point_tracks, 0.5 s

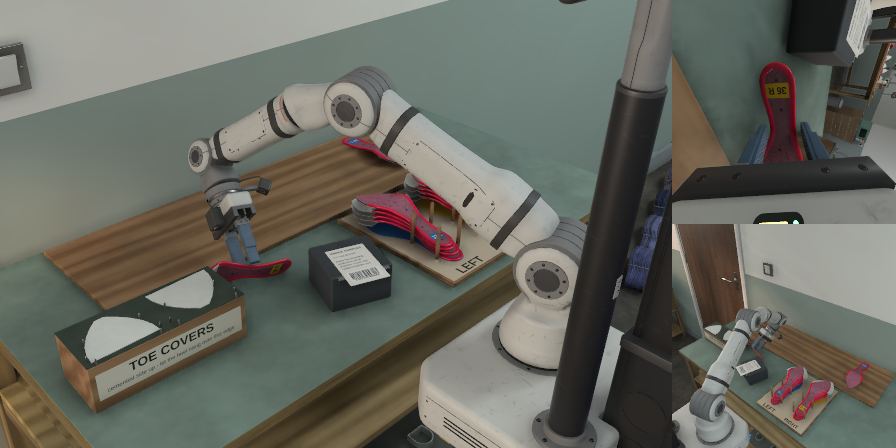R -164 71 1405, 35 90 -27, 46 -41 -79, 45. Base. Camera 833, 1 -86 -51
0: (226.5, 203.7, 1.437)
1: (240.1, 268.0, 1.431)
2: (253.1, 254.9, 1.379)
base: (0.000, 0.000, 0.000)

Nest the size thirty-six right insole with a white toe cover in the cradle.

0: (229.3, 211.8, 1.434)
1: (242.8, 276.2, 1.428)
2: (256.0, 263.4, 1.376)
